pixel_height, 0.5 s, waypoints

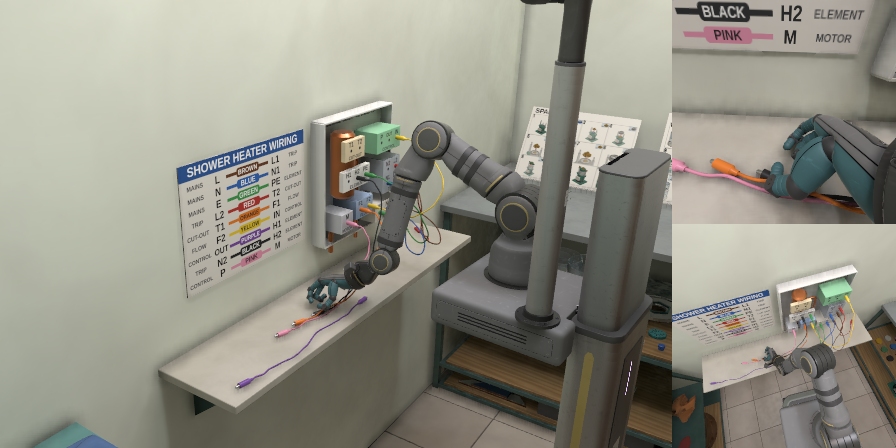R -51 819 1513, -55 73 -41, -60 0 80, 12, tips 14 22 90, 14 57 92, 6 37 63. Base. Camera 835, 0 37 93, 100 -1 0

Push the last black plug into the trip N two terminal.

R316312005500500500501t500500500i500500500m500500500 B500500500
